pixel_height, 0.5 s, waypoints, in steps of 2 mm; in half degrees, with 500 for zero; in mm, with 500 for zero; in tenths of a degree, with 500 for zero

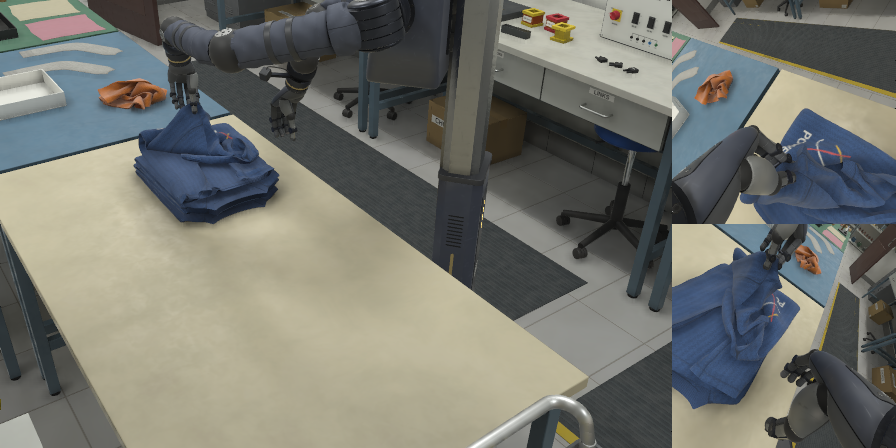R -131 835 1752, 7 97 -25, -54 25 80, 60, tips 15 9 125, 21 84 126, 4 84 125, -12 85 121, -28 87 109. L -381 805 1844, 11 92 -37, 15 -38 -91, 0, tips 17 -38 126, 25 -52 126, 5 -51 128, -13 -47 122, -28 -49 109. Base. Camera 1783, 0 54 84, 100 0 0

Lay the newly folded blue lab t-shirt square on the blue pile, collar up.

R284133474500500500501t500500500i500500500m500500500r500500500l500500500 L186103503511486497500t502466484i495517493m500513493r500499500l500500500 B500500500
